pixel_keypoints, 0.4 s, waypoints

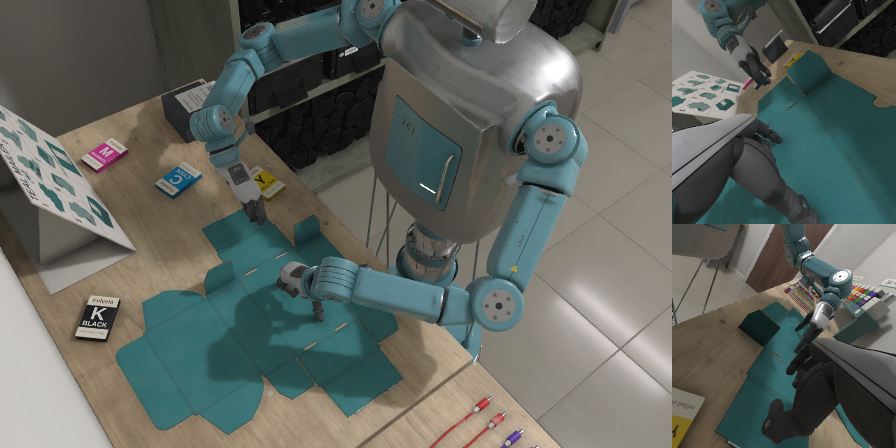R -186 -19 1455, 1 67 75, 54 62 -57, 26, tips 16 18 107, 16 75 107, 6 44 75. L -78 155 1363, -7 63 78, 73 56 -39, 72, tips 15 13 122, 15 -103 124, 6 -43 74. Base. Camera 1169, 5 -63 -77

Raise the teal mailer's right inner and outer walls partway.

R387428522389478519396494522t500500500i499499500m500500500 L464565507477631508451598505t506490503i501513503m500500501 B500500500
